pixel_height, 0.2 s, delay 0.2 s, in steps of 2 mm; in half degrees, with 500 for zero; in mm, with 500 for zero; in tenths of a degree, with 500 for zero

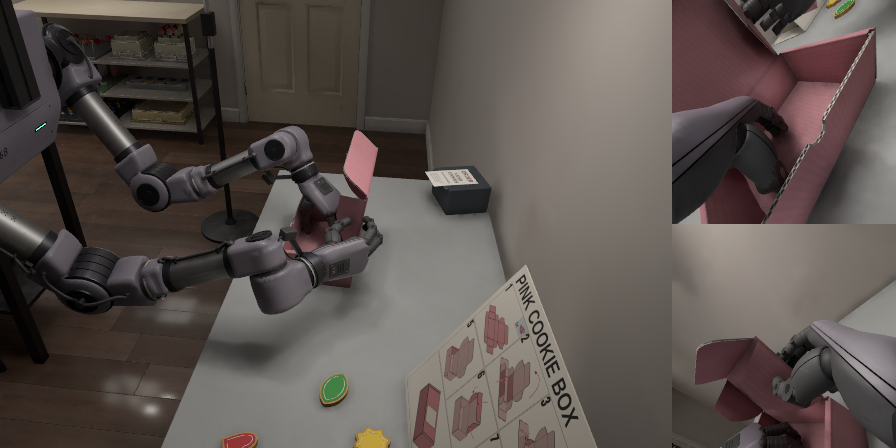R 46 556 832, 15 0 99, 99 0 -15, 20, tips 16 35 121, 23 69 124, 5 70 123, -11 40 62, -27 38 56. L -18 689 974, 1 100 0, -78 1 62, 70, tips 15 -4 124, 24 -89 125, 5 -90 125, -11 -40 66, -27 -38 60. Base. Camera 1506, 1 56 83, 100 -2 0

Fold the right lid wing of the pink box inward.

R354219475500500500480t501514496i499488498m500490498r500501496l500500497 L319239402500501501498t497497501i500500500m500499501r500500500l500500500 B500500500
